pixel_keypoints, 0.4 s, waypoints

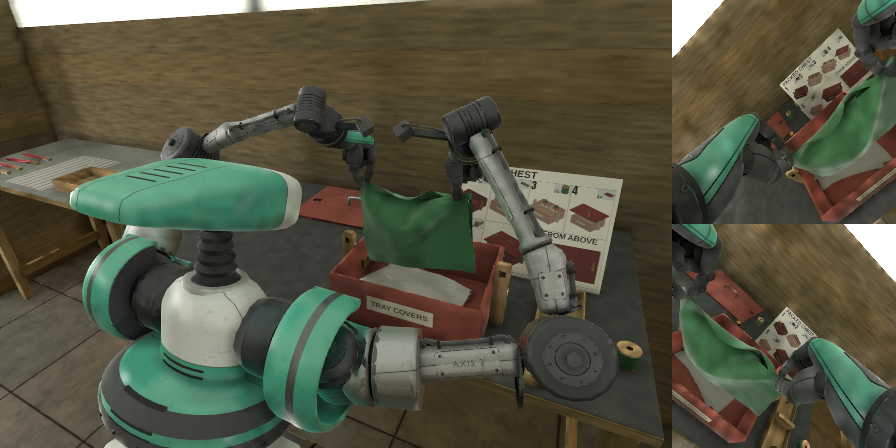R 233 -56 788, 11 80 60, 30 -60 74, 0, tips 16 43 123, 16 59 124, 6 44 65, -10 42 58, -22 41 52. L 61 -94 878, 16 81 57, -61 54 -59, 0, tips 15 -39 123, 16 -54 124, 7 -44 66, -10 -42 58, -21 -41 53. Base. Camera 1499, -6 -88 -47

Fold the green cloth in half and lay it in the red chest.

R620431547616512544617502543t500501500i500498499m500500499r500500500l500500500 L520411542525486539530478539t500497499i500503499m500500500r500499500l500500500 B500500500
